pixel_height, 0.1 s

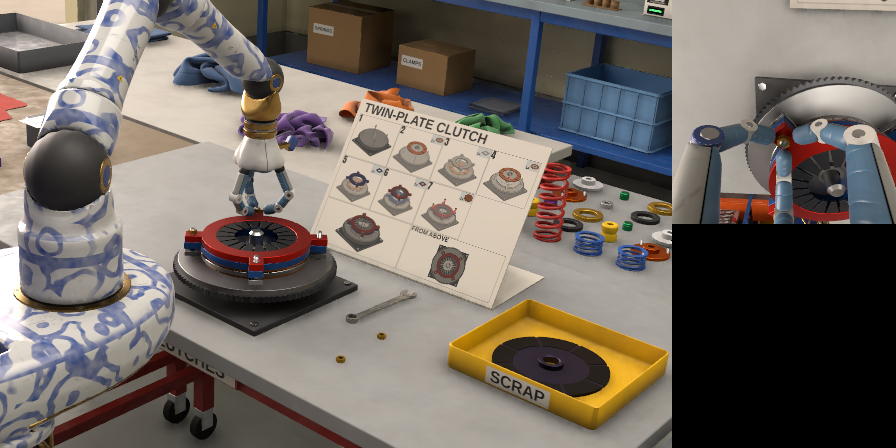R -105 721 1823, -1 100 -1, 38 0 -92, 23, tips 0 -19 132, 17 9 132, -17 10 132. Base. Camera 822, 2 37 93, 100 -6 0

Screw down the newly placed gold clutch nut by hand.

R256212101500500500503t500498500i500501500m499500500 B500500500
